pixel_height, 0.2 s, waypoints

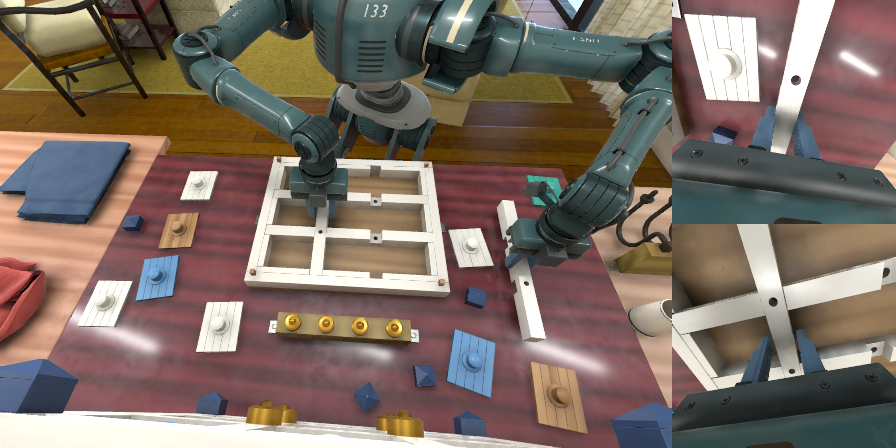R -42 551 385, -1 100 0, 100 1 -6, 33. L 358 560 262, -1 100 0, 99 1 -13, 23. Base. Camera 599, -2 84 54, 100 2 0

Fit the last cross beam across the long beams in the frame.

R313204066500502500500 L512249074500500500477
